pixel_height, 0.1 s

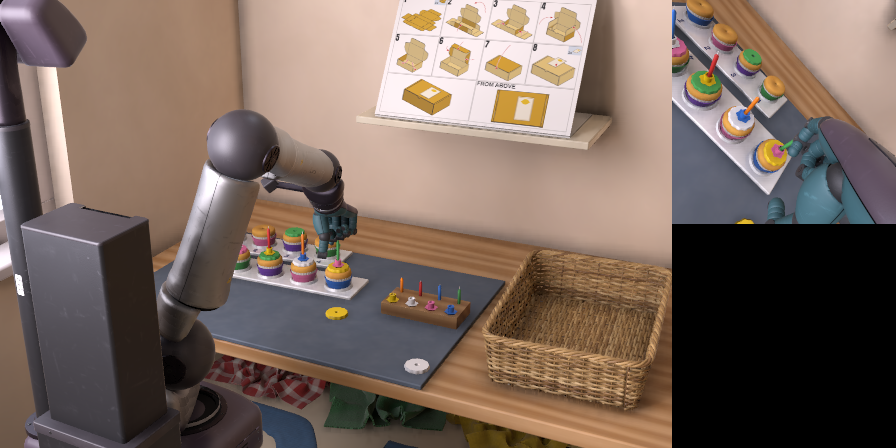R -28 711 1647, 0 100 0, 22 0 98, 31, tips 16 15 108, 16 78 108, 6 44 74, -10 40 66, -21 39 60. Camera 830, -1 37 93, 100 2 0

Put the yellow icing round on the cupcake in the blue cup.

R334283070500500500500t500500500i500500500r500500500l500501500
